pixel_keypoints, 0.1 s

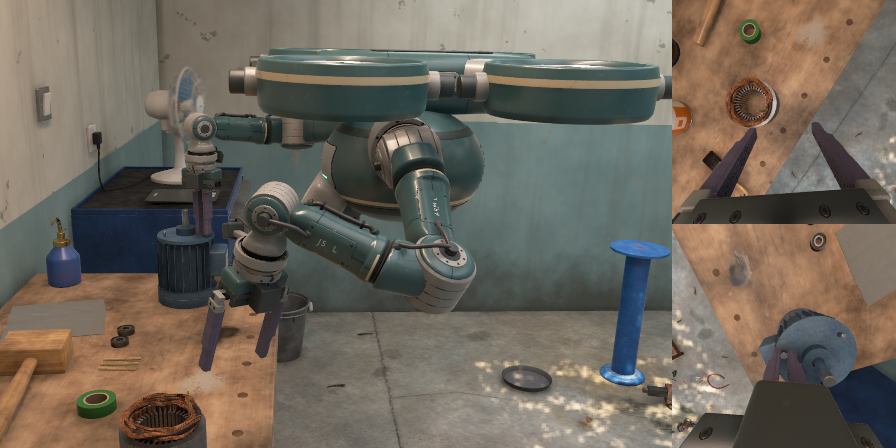R -298 11 1587, -2 97 26, -93 -11 34, 10. L -140 180 975, -26 87 42, 76 -8 64, 80. Camera 612, 2 -96 -26

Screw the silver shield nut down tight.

R365428500369507498365504501 L417584500
